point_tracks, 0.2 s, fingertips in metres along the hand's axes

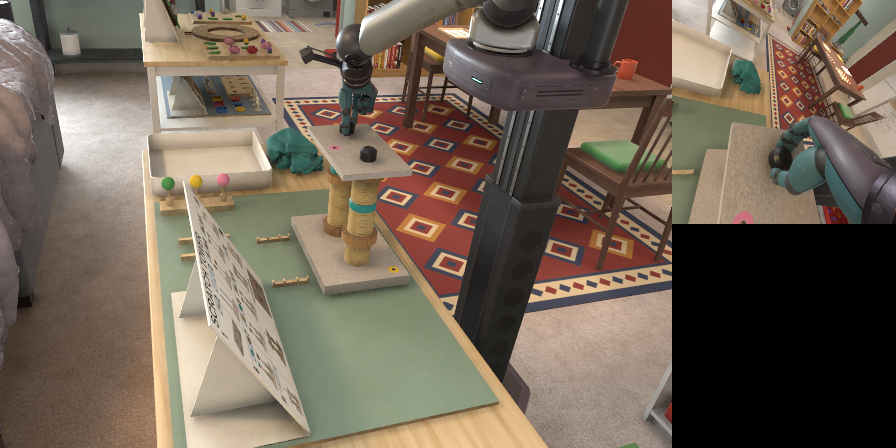R 26 -221 1274, -9 86 51, 18 -48 86, 28, tips 15 25 124, 24 69 125, 6 68 125, -10 43 56, -22 42 51. Base. Camera 773, 8 -86 -51
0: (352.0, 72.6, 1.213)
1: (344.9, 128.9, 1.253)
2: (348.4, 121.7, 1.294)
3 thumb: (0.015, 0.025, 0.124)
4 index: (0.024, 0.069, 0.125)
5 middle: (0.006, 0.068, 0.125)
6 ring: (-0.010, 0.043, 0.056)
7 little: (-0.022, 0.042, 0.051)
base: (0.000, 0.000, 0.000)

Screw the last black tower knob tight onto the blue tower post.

0: (350.5, 72.7, 1.213)
1: (340.5, 126.8, 1.264)
2: (350.6, 123.8, 1.285)
3 thumb: (0.017, 0.044, 0.119)
4 index: (0.022, 0.061, 0.123)
5 middle: (0.006, 0.062, 0.123)
6 ring: (-0.010, 0.043, 0.055)
7 little: (-0.021, 0.041, 0.052)
